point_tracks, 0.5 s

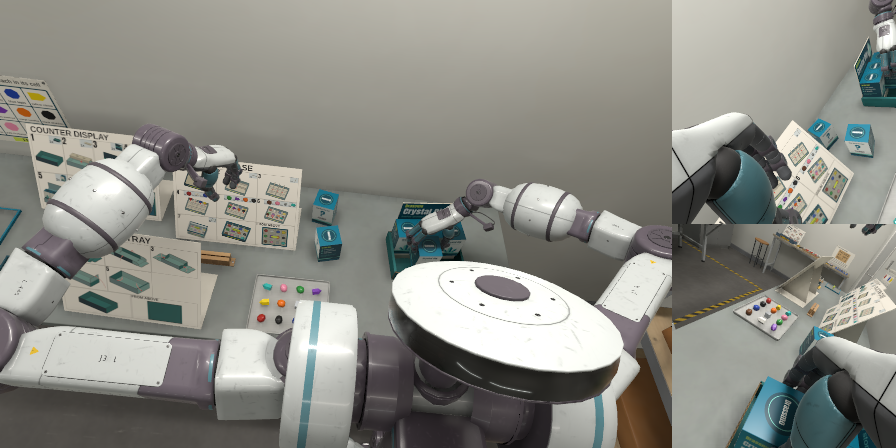R 303 73 1363, -9 66 75, -99 -1 -11, 71, tips 22 12 153, 30 103 155, 6 104 155. L -295 -93 1082, -10 57 82, -56 65 -52, 37, tips 22 -29 153, 30 -87 155, 6 -87 155. Base. Camera 1269, 9 -58 -81
0: (437.0, 220.8, 1.273)
1: (440.6, 245.1, 1.368)
2: (413.6, 245.1, 1.358)
3: (0.022, 0.012, 0.153)
4: (0.030, 0.103, 0.155)
5: (0.006, 0.104, 0.155)
10: (215.3, 154.9, 0.985)
11: (213.9, 194.1, 1.068)
12: (229.3, 180.9, 1.097)
13: (0.022, -0.029, 0.153)
14: (0.030, -0.087, 0.155)
15: (0.006, -0.087, 0.155)
base: (0.000, 0.000, 0.000)

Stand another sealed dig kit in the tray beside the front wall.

0: (433.8, 222.5, 1.302)
1: (436.3, 248.9, 1.387)
2: (414.1, 249.0, 1.379)
3: (0.023, 0.022, 0.153)
4: (0.030, 0.095, 0.154)
5: (0.006, 0.102, 0.154)
10: (215.2, 154.9, 0.985)
11: (213.9, 194.0, 1.068)
12: (229.2, 180.8, 1.098)
15: (0.006, -0.086, 0.155)
